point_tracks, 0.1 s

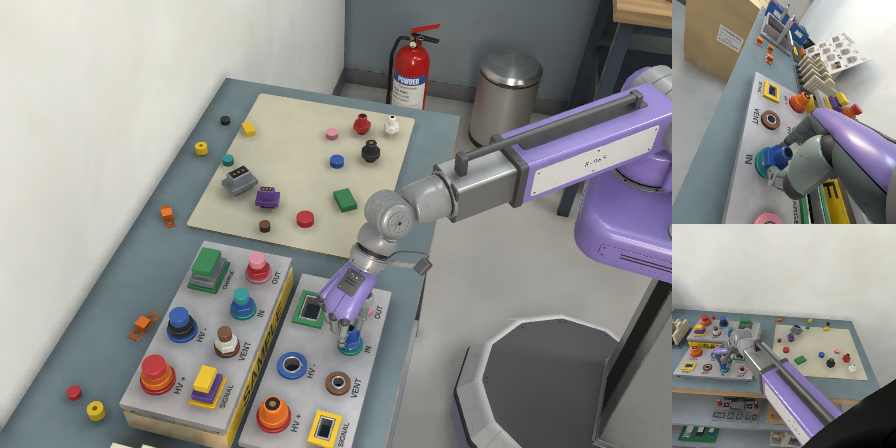R 22 191 1236, -3 69 72, -63 54 -55, 11, tips 17 25 121, 17 68 123, 7 33 70, -8 29 64, -17 31 56. Base. Camera 1086, 1 -69 -72
0: (350.7, 289.4, 1.150)
1: (353.1, 327.1, 1.245)
2: (342.0, 338.2, 1.228)
3: (0.017, 0.025, 0.121)
4: (0.017, 0.068, 0.123)
5: (0.007, 0.033, 0.070)
6: (-0.008, 0.029, 0.064)
7: (-0.017, 0.031, 0.056)
base: (0.000, 0.000, 0.000)

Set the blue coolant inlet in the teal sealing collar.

0: (350.9, 290.8, 1.153)
1: (351.3, 330.2, 1.245)
2: (344.1, 337.4, 1.234)
3: (0.019, 0.046, 0.114)
4: (0.018, 0.046, 0.117)
6: (-0.008, 0.029, 0.063)
7: (-0.017, 0.031, 0.057)
